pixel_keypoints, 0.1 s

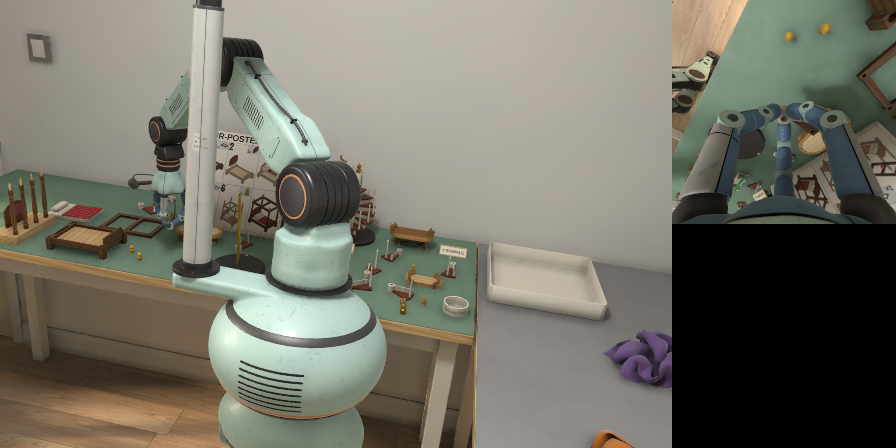R -445 -6 1689, -9 92 39, 4 -39 92, 11, tips 0 -12 145, 11 6 146, -14 8 146. Base. Camera 795, 8 -92 -39

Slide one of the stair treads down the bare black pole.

R335429500335493503336490497t500511494i484493491m515491491
